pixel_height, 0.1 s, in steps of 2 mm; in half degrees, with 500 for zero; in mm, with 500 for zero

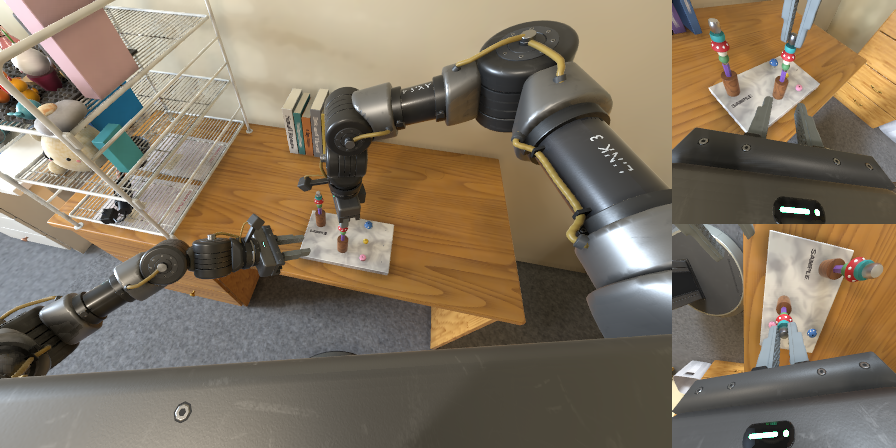R 18 554 371, 0 100 0, -19 0 98, 13. L -86 587 315, 79 47 38, 44 -1 -90, 32. Camera 1469, 0 84 54, 100 0 0

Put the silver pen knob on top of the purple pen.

R343219458500560500495 L314242431504506491500
